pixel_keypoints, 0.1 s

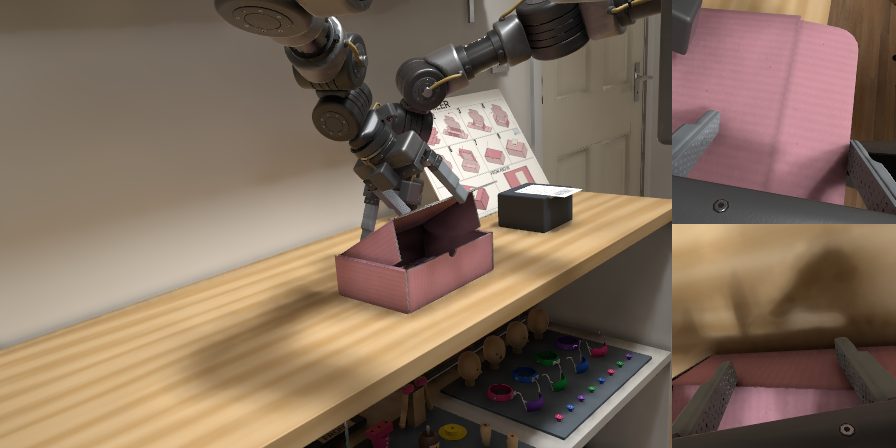R 87 30 1148, -19 98 10, 68 6 73, 88. L 147 -34 999, 66 64 40, 63 -19 -75, 110. Base. Camera 384, -9 -96 -25

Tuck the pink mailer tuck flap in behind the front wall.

R560427499526522497566526501 L556399490627481506564484499 B500500500
